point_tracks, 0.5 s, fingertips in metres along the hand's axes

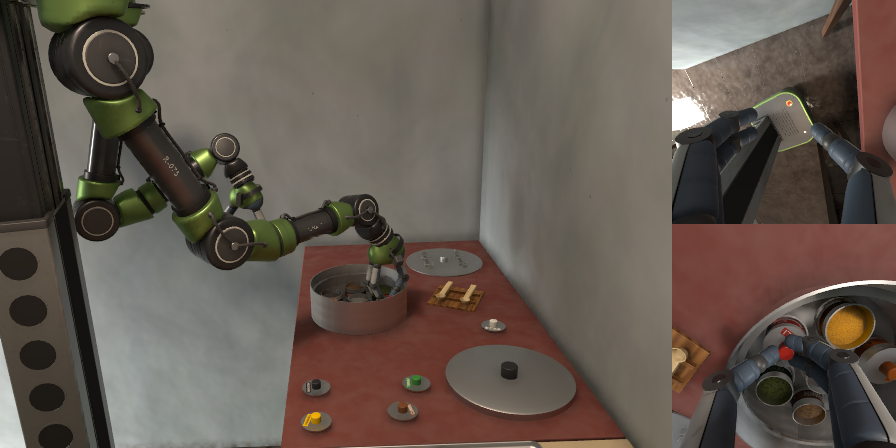R 124 172 1389, 5 95 30, -92 16 -35, 6, tips 0 -13 144, 12 9 146, -12 11 146. L -244 35 1515, -13 92 37, 93 24 -28, 58, tips 0 38 145, 12 -37 147, -12 -37 147. Base. Camera 1448, -3 -95 -30
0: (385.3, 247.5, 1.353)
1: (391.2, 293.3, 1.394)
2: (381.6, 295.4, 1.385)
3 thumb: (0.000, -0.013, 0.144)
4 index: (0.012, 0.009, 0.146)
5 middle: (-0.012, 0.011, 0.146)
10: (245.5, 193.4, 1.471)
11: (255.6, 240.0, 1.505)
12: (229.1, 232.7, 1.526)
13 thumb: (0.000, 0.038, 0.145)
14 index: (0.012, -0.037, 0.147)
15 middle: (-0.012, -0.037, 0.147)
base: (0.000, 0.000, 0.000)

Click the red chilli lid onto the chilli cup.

0: (385.4, 245.8, 1.352)
1: (390.0, 292.0, 1.391)
2: (382.6, 293.6, 1.384)
3 thumb: (0.000, -0.001, 0.140)
4 index: (0.012, -0.002, 0.141)
5 middle: (-0.012, 0.001, 0.142)
10: (246.6, 193.6, 1.472)
11: (256.7, 240.2, 1.506)
12: (230.1, 232.7, 1.527)
13 thumb: (0.000, 0.039, 0.145)
